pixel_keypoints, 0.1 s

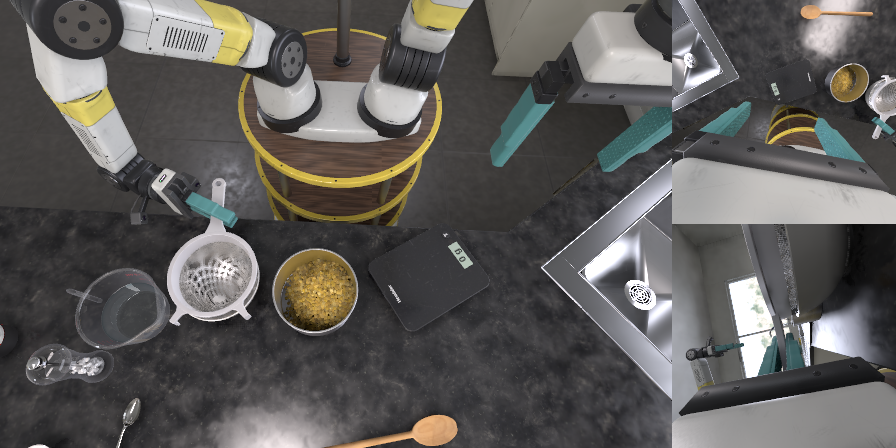R -216 -12 678, 90 40 -17, -1 41 91, 9. L 241 -76 371, -1 41 91, -100 -5 1, 110. Camera 727, 1 -41 -91

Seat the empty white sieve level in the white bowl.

R343455499387478471397500526 L811256500659390500777399500
